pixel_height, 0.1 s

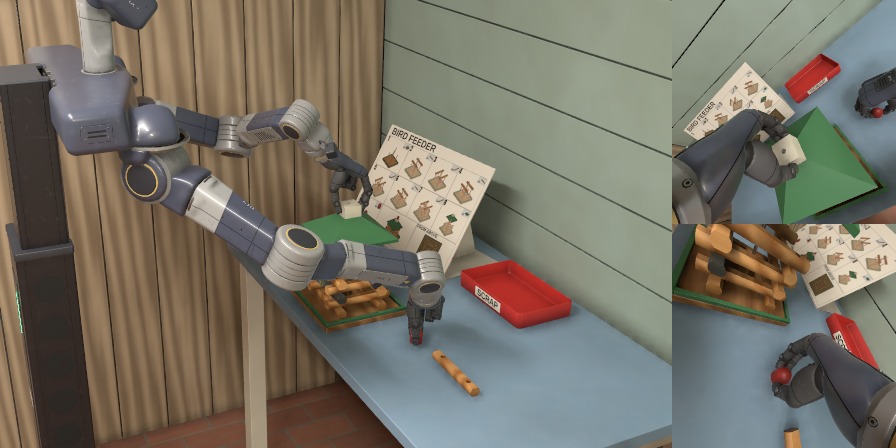R 181 1003 1703, 0 100 0, 11 0 99, 19, tips 15 29 124, 24 62 124, 7 64 125, -10 43 56, -22 41 51. L 38 774 1869, -1 100 0, -91 0 -42, 35, tips 15 -21 124, 24 -71 125, 7 -71 125, -10 -41 57, -22 -41 52. Base. Camera 1021, 0 40 92, 100 -1 0

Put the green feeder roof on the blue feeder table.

R415334018500500500485t501516495i499494498m499490496r500500500l501499501 L349194273500500500485t502478495i499511497m499510497r500500500l500499499 B500500500
